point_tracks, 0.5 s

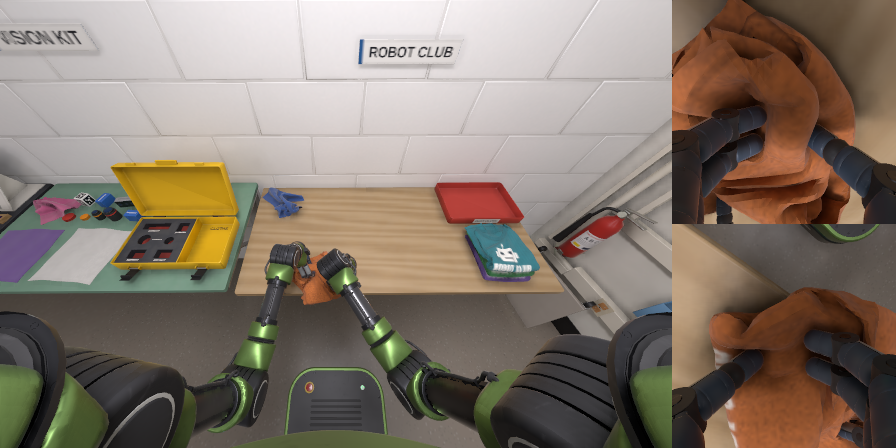R 13 225 873, -14 61 78, -75 45 -49, 30, tips 0 -24 146, 12 23 146, -12 23 147. L -106 179 909, 28 59 76, -15 -76 64, 28, tips 0 24 145, 12 -21 146, -12 -23 146. Base. Head 0 52. Camera 856, 0 -61 -79
0: (343.5, 266.6, 0.779)
1: (343.0, 277.0, 0.885)
2: (333.5, 284.4, 0.861)
3: (0.000, -0.024, 0.146)
4: (0.012, 0.023, 0.146)
5: (-0.012, 0.023, 0.147)
10: (296.8, 252.7, 0.818)
11: (308.4, 262.0, 0.925)
12: (309.3, 272.5, 0.894)
13: (0.000, 0.024, 0.145)
14: (0.012, -0.021, 0.146)
15: (-0.012, -0.023, 0.146)
base: (0.000, 0.000, 0.000)
head: (0.001, 0.908)

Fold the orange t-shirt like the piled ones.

0: (347.2, 260.1, 0.797)
1: (345.3, 270.3, 0.905)
2: (337.5, 279.1, 0.876)
3: (0.000, -0.025, 0.146)
4: (0.012, 0.023, 0.147)
10: (296.9, 252.7, 0.819)
11: (308.5, 262.0, 0.925)
12: (309.3, 272.4, 0.894)
13: (0.000, 0.023, 0.145)
15: (-0.012, -0.022, 0.146)
head: (0.001, 0.909)
